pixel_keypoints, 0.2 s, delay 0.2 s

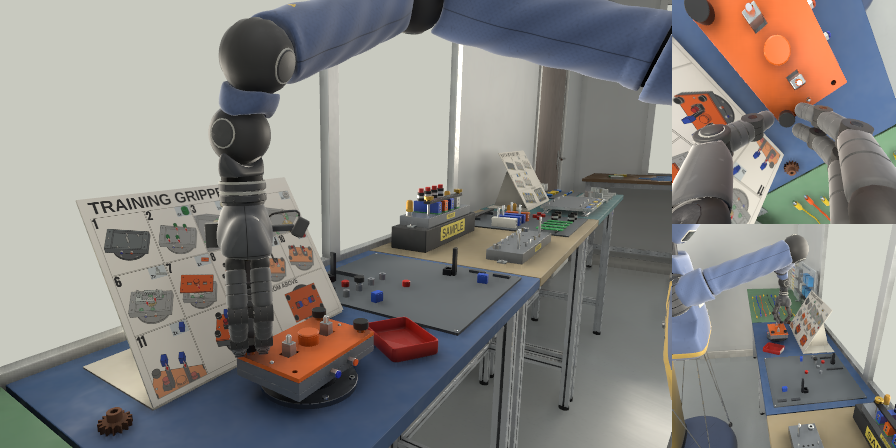R -116 147 618, 2 99 15, 24 14 -96, 25, tips 0 -25 176, 15 23 178, -15 23 178. Base. Camera 342, -1 -98 -19

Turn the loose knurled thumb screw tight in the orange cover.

R405532493398657482426667512t500499500i500500500m500500500 B500500500
